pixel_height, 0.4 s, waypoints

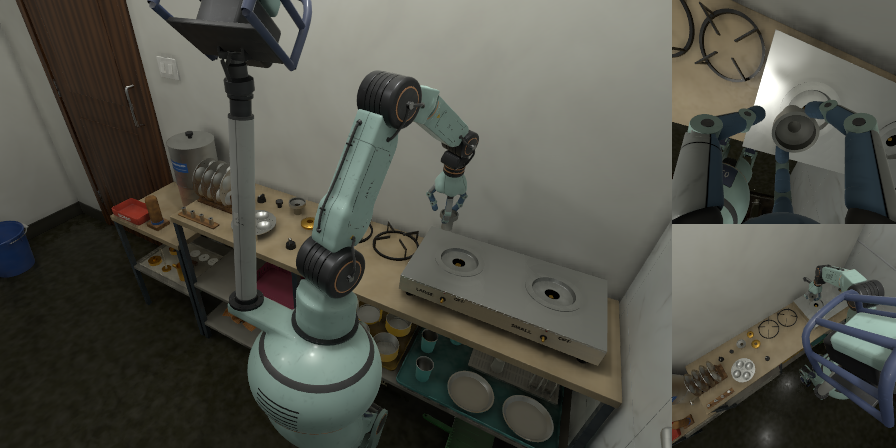R 349 674 1016, 4 99 12, 77 5 -63, 56, tips 0 -32 145, 33 16 146, -34 17 146. Base. Camera 917, 1 58 81, 100 -1 0

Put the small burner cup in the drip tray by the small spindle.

R491231226499533499485t500500500i492498498m508499499 B500500500
